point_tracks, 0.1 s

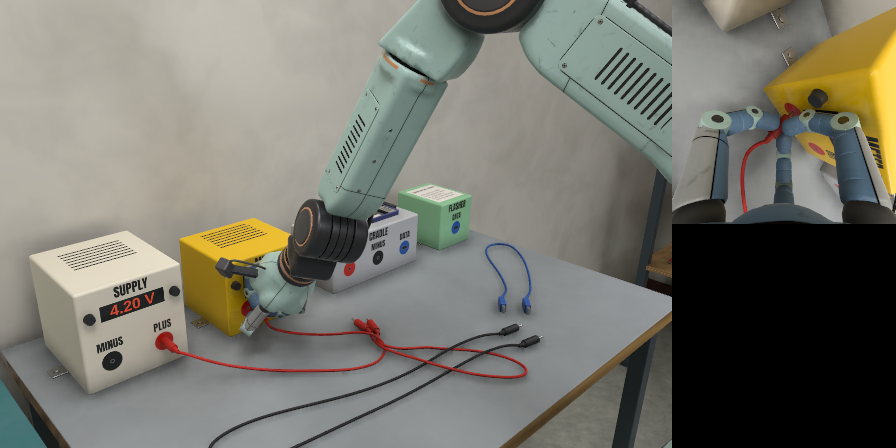R -124 135 966, -46 50 73, 40 -62 68, 7, tips 0 -14 132, 6 4 128, -12 7 132. Base. Camera 514, 0 -93 -36
0: (286.5, 276.7, 0.879)
1: (250.4, 317.2, 0.957)
2: (258.9, 304.6, 0.976)
3: (0.000, -0.014, 0.132)
4: (0.006, 0.004, 0.128)
5: (-0.012, 0.007, 0.132)
base: (0.000, 0.000, 0.000)

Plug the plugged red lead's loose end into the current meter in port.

0: (285.5, 276.7, 0.881)
1: (250.9, 315.7, 0.961)
2: (257.2, 306.4, 0.975)
3: (0.000, -0.009, 0.129)
4: (0.007, 0.004, 0.129)
5: (-0.005, 0.000, 0.126)
